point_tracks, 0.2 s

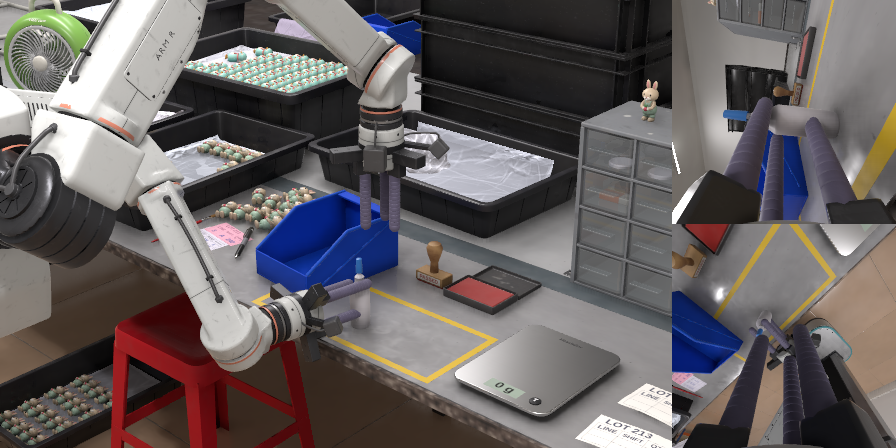R 71 -6 1736, 2 92 40, 72 26 -65, 36. L 37 115 1852, 80 -24 55, 23 97 10, 43. Camera 909, -2 -91 -40
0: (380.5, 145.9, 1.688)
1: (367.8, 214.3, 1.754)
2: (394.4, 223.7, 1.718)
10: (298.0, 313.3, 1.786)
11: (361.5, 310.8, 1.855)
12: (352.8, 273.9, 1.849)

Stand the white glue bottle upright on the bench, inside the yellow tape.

0: (367.9, 159.4, 1.729)
1: (356.1, 225.6, 1.795)
2: (381.9, 235.1, 1.760)
10: (298.1, 313.6, 1.787)
11: (362.4, 315.0, 1.857)
12: (352.0, 270.5, 1.849)
